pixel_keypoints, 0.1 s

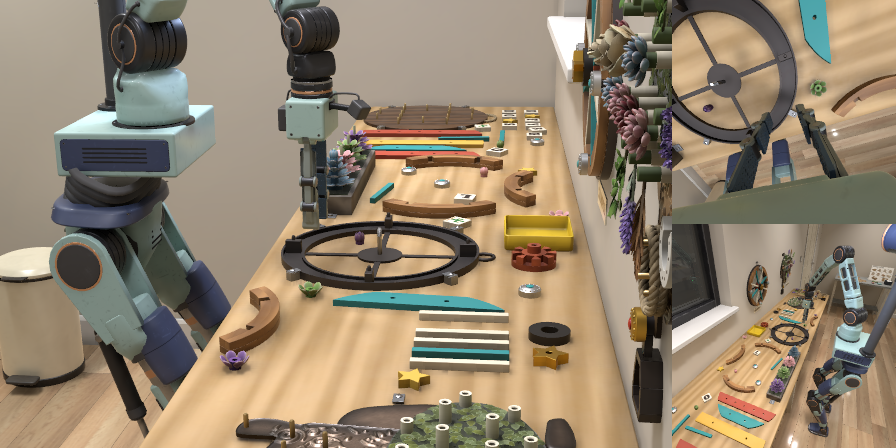R -33 -22 1655, 2 95 30, -23 30 -93, 44. Base. Camera 1368, -3 -96 -29

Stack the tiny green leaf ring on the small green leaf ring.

R472391474480497474469515473 B500500500
